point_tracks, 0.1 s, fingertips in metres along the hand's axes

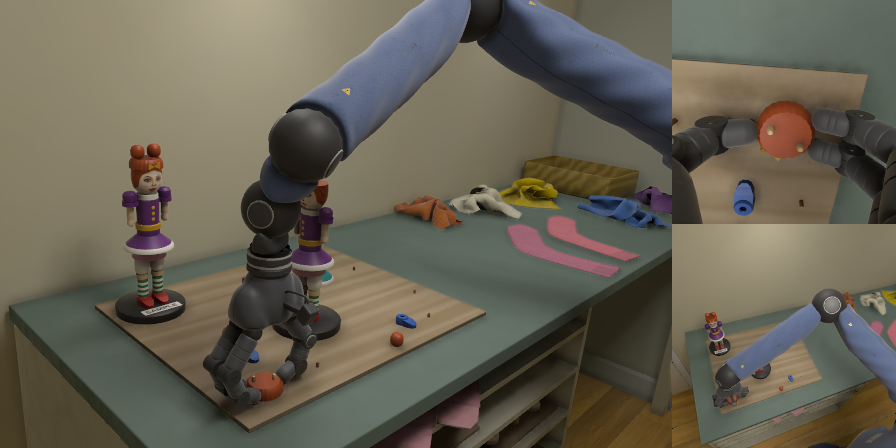R -100 230 839, -7 95 29, -70 17 -69, 44, tips 0 -34 160, 15 32 161, -15 33 160. Camera 488, 6 -95 -30
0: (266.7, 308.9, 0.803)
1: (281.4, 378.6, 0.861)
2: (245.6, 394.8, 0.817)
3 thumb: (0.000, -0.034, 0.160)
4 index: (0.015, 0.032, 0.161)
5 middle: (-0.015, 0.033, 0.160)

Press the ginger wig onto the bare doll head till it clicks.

0: (266.8, 307.2, 0.803)
1: (277.6, 378.8, 0.855)
2: (250.1, 391.2, 0.821)
3 thumb: (0.000, -0.027, 0.156)
4 index: (0.015, 0.026, 0.158)
5 middle: (-0.015, 0.027, 0.158)
